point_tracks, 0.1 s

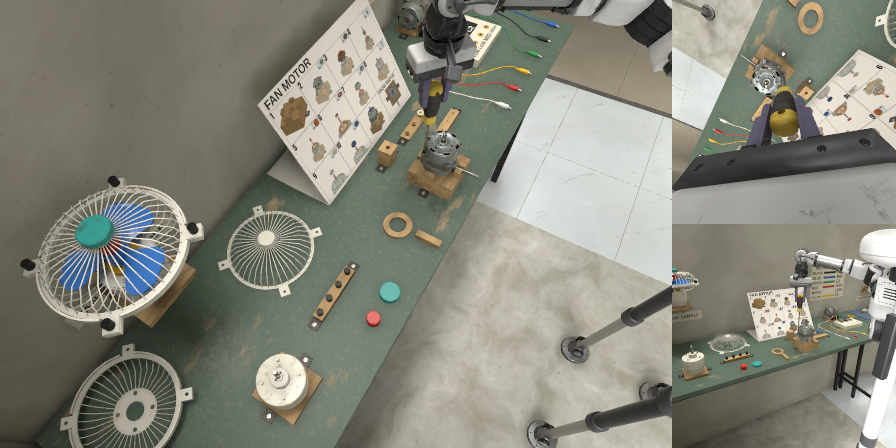R 190 -246 866, 6 49 87, -95 28 -9, 31. Base. Camera 913, -6 -50 -87
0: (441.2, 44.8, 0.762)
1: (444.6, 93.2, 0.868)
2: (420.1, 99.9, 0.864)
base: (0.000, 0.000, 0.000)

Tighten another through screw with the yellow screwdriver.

0: (441.5, 46.4, 0.764)
1: (443.3, 99.2, 0.865)
2: (422.1, 95.9, 0.873)
